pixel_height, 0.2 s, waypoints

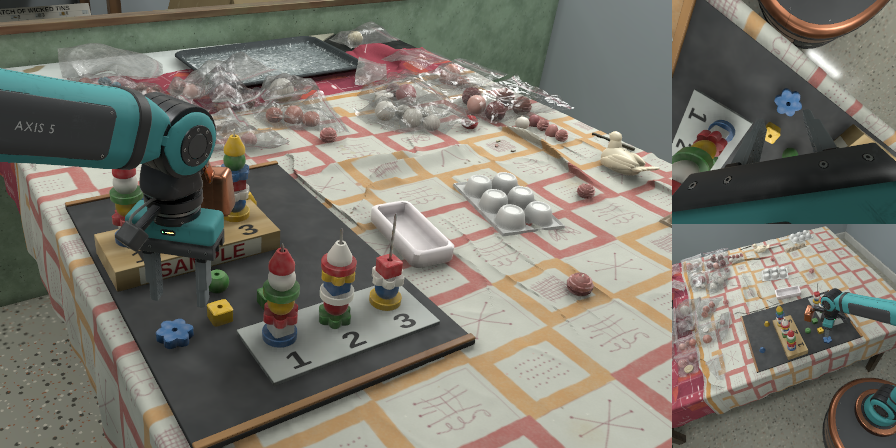R -169 552 716, 0 100 -1, -99 0 16, 52. Camera 636, 3 52 85, 100 -7 0

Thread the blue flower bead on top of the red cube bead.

R172305065502502500500
